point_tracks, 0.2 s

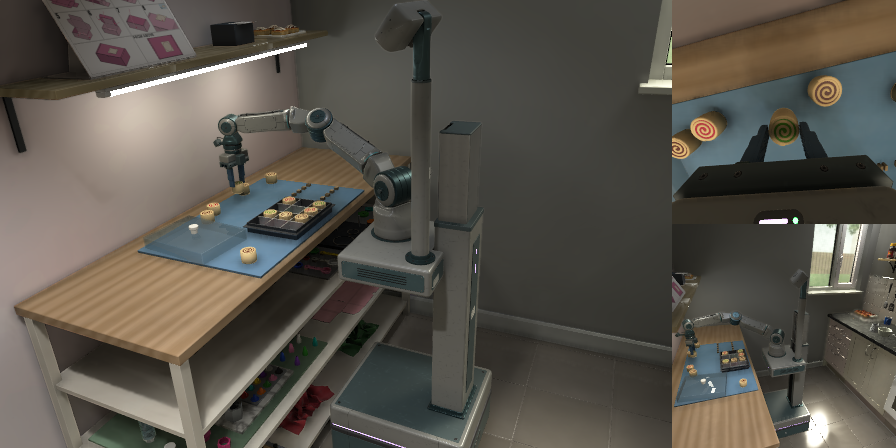R -382 -162 2133, 5 91 40, 56 -36 75, 44. Base. Camera 781, -6 -91 -40
0: (232.3, 150.9, 2.085)
1: (230.4, 183.5, 2.109)
2: (241.8, 178.5, 2.157)
base: (0.000, 0.000, 0.000)

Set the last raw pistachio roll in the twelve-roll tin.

0: (240.0, 147.0, 2.047)
1: (238.4, 180.1, 2.072)
2: (249.1, 175.3, 2.118)
